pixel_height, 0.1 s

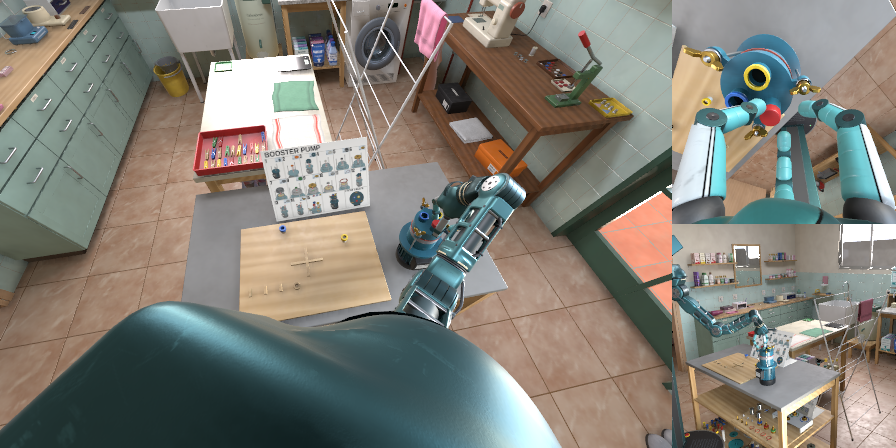R 315 639 404, -1 100 0, 34 0 -94, 44, tips 0 -34 153, 25 14 153, -25 15 152. Base. Head 34 57. Camera 934, 0 84 54, 100 0 0

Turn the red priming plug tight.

R445223295500501500497t500506499i500501500m500499499 B500500499
